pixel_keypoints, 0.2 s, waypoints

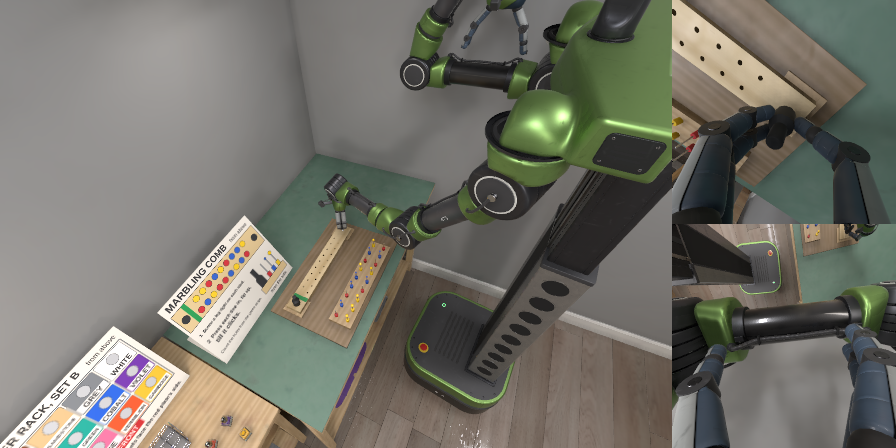R 423 -479 850, 10 65 76, -83 -37 42, 126, tips 0 -75 146, 12 74 147, -12 74 147. L 25 -3 1357, 10 79 60, -2 -60 80, 19, tips 0 18 145, 12 -18 146, -12 -18 146. Base. Camera 1898, -9 -65 -76

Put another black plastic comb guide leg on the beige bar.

R670153500685237500629227500 L502464502505496497505501506t500488495i500510497m500509497 B500500500
